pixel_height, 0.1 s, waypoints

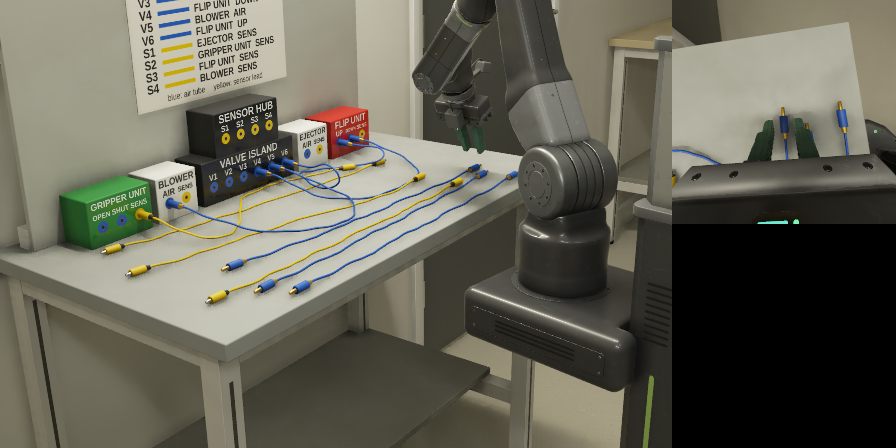R 274 531 1898, 27 92 29, 74 0 -67, 26. Base. Camera 589, -1 35 94, 100 4 0

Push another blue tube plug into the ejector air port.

R472146055500500500500 B500500500
